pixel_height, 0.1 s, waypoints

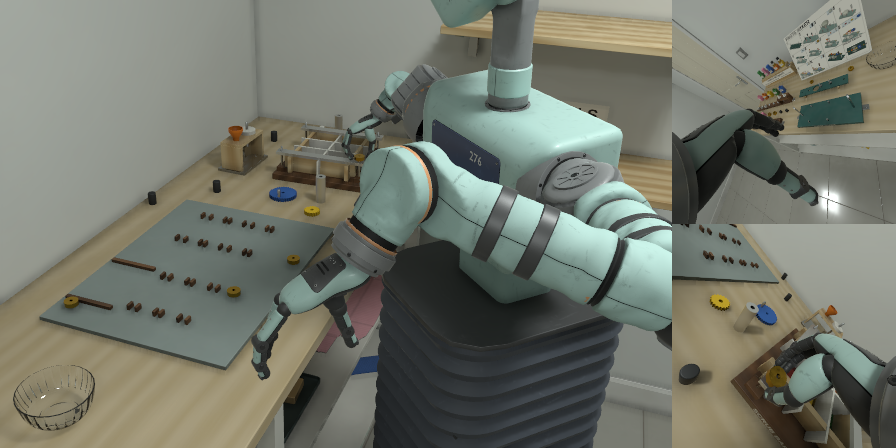R 74 737 1733, 1 100 -6, -99 2 13, 30, tips 12 17 105, 20 60 105, 5 61 105. L -21 466 584, 0 100 0, 91 0 42, 81, tips 13 10 103, 18 -89 104, 3 -90 105. Base. Camera 828, 1 48 88, 100 -2 0

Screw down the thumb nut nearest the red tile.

R358154091500472501499t500500500i500500500m500499500 L306350361500500500500 B500500500
